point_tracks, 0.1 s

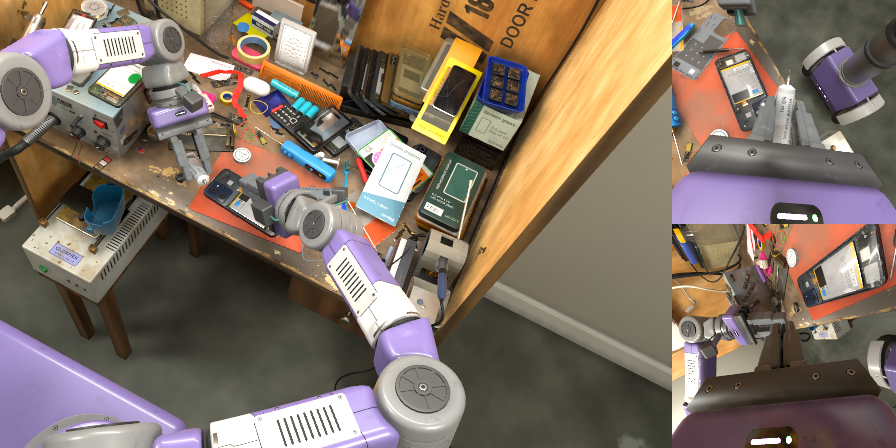R -142 -65 1068, -61 -33 72, 17 83 52, 7. L -245 -96 1127, 21 89 40, -89 35 -30, 26. Camera 1039, 17 -50 -85
0: (290.0, 206.7, 0.981)
1: (248.1, 177.2, 1.060)
2: (252.1, 191.4, 1.075)
10: (174.7, 103.0, 1.079)
11: (183.5, 172.9, 1.120)
12: (208.4, 164.5, 1.134)

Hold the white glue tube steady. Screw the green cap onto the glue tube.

0: (285.2, 208.5, 0.989)
1: (239.7, 178.8, 1.062)
2: (243.8, 191.2, 1.077)
10: (174.8, 102.8, 1.082)
11: (192.8, 171.3, 1.123)
12: (213.9, 160.2, 1.141)
